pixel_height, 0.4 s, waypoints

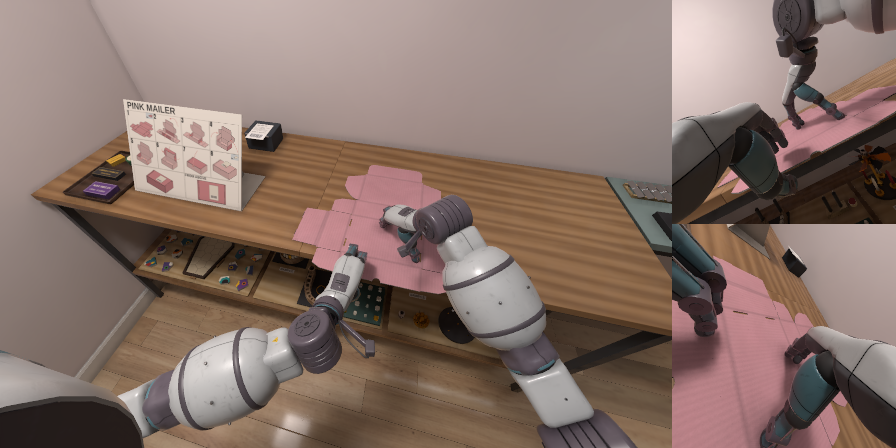R 189 618 482, 19 97 12, -47 -2 88, 119, tips 21 -16 151, 30 131 153, 6 130 154. L 55 613 363, 22 81 54, -20 58 -79, 52, tips 21 -22 153, 30 -94 155, 6 -94 154. Base. Head 14 49. Camera 636, 0 75 66, 100 0 0

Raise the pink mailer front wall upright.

R398240010500501500492t511508502i500494502m500500500 L358271017500501500489t500494500i500507500m500506500
